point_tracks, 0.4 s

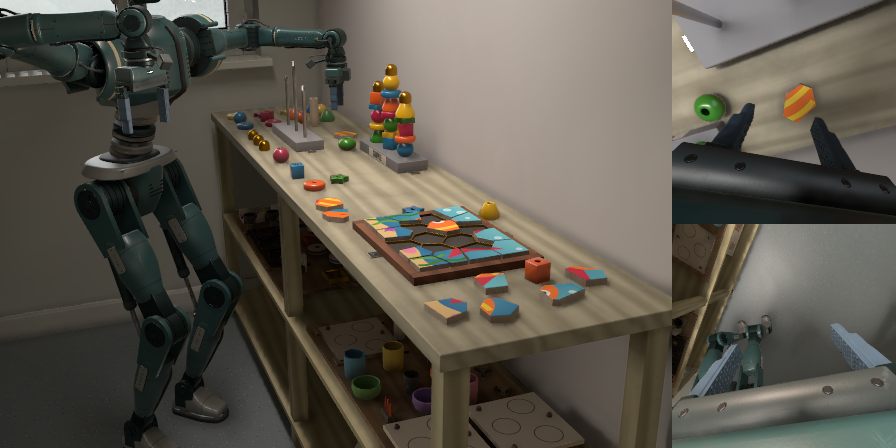R -404 -218 1663, 3 94 33, -45 31 -84, 110. L 4 -391 2541, 4 94 33, 23 -33 92, 71. Base. Camera 597, -3 -94 -33
0: (139.0, 64.1, 1.624)
1: (164.7, 115.0, 1.718)
2: (125.0, 127.3, 1.609)
10: (335.0, 65.7, 2.502)
11: (339.5, 100.4, 2.583)
12: (333.1, 105.6, 2.499)
base: (0.000, 0.000, 0.000)

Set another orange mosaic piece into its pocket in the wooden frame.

0: (139.2, 64.6, 1.624)
1: (164.8, 115.5, 1.718)
2: (125.1, 127.8, 1.609)
10: (335.7, 71.2, 2.529)
11: (338.3, 105.3, 2.612)
12: (335.3, 110.7, 2.527)
